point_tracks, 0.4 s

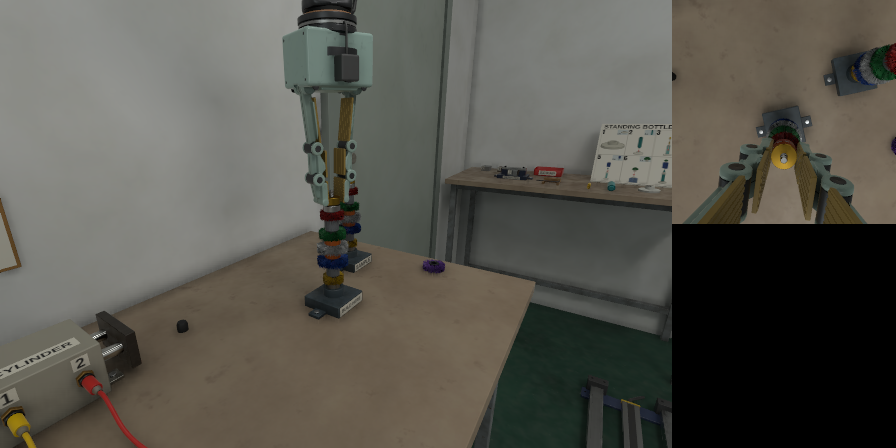R -8 -60 614, 2 95 30, 83 -18 52, 28. Camera 351, -2 -95 -30
0: (328.4, 115.6, 0.578)
1: (318.3, 189.9, 0.602)
2: (341.6, 186.3, 0.627)

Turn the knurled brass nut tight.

0: (328.0, 115.5, 0.579)
1: (314.8, 190.3, 0.599)
2: (343.9, 185.7, 0.631)
